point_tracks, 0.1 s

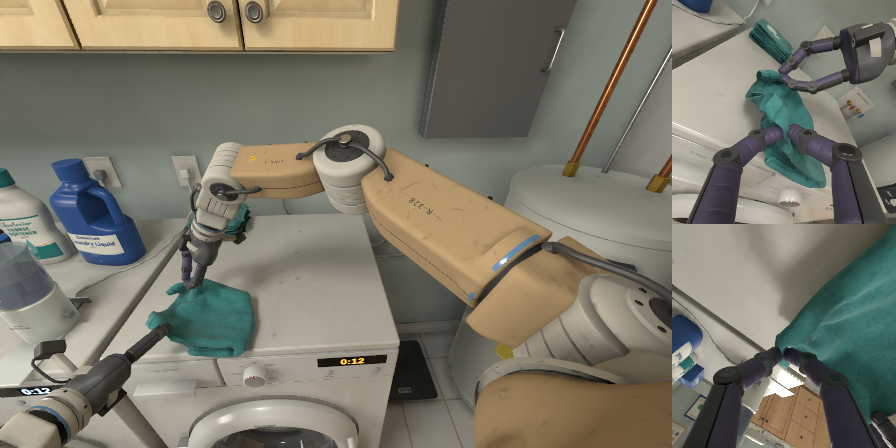R -324 120 586, -52 72 47, 52 70 -49, 0, tips 0 -9 147, 0 7 148. L -312 193 478, 12 -23 96, 75 -62 -24, 1, tips 0 10 144, 0 -7 143. Base. Head -45 31. Camera 499, 0 -85 -52
0: (202.4, 240.3, 0.530)
1: (185.6, 274.3, 0.591)
2: (187.9, 281.7, 0.582)
3: (0.000, -0.009, 0.147)
4: (0.000, 0.007, 0.148)
10: (92.9, 386.9, 0.362)
11: (163.1, 328.4, 0.475)
12: (156.3, 334.4, 0.480)
13: (0.000, 0.010, 0.144)
14: (0.000, -0.007, 0.143)
base: (0.000, 0.000, 0.000)
head: (-0.780, 0.549)

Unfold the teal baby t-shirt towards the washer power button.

0: (205.8, 235.2, 0.527)
1: (188.8, 269.4, 0.590)
2: (192.3, 276.5, 0.582)
3: (0.000, 0.015, 0.135)
4: (0.000, -0.025, 0.128)
10: (95.9, 383.3, 0.357)
11: (165.5, 325.2, 0.470)
12: (158.0, 330.5, 0.475)
13: (0.000, -0.005, 0.137)
14: (0.000, 0.014, 0.132)
